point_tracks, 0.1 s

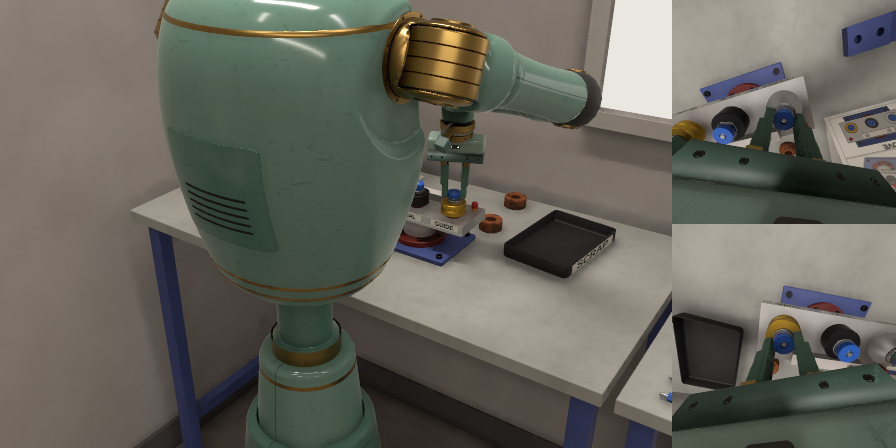R 243 -67 1530, 3 89 46, -97 -9 24, 27. L 103 -114 1626, 3 89 46, -38 -41 83, 27. Base. Camera 798, -3 -89 -46
0: (455.8, 135.1, 1.475)
1: (464.7, 191.1, 1.524)
2: (441.8, 189.3, 1.535)
10: (381.9, 118.5, 1.571)
11: (377.4, 167.1, 1.646)
12: (386.6, 174.7, 1.607)
base: (0.000, 0.000, 0.000)

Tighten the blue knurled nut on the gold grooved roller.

0: (456.1, 135.1, 1.475)
1: (457.5, 191.5, 1.524)
2: (449.3, 188.9, 1.536)
10: (382.4, 118.8, 1.571)
11: (382.6, 169.3, 1.635)
12: (382.2, 172.9, 1.617)
